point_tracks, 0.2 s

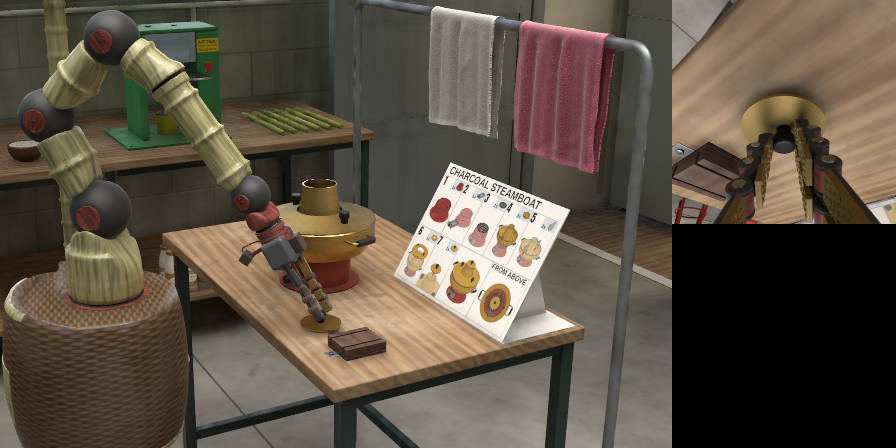R -38 177 2011, 49 85 20, 16 -31 94, 21. Base. Camera 1620, 0 -95 -31
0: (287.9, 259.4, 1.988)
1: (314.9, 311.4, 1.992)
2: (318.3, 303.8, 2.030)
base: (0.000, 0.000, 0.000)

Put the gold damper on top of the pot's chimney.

0: (287.8, 259.0, 1.987)
1: (315.8, 309.0, 2.002)
2: (317.5, 305.3, 2.020)
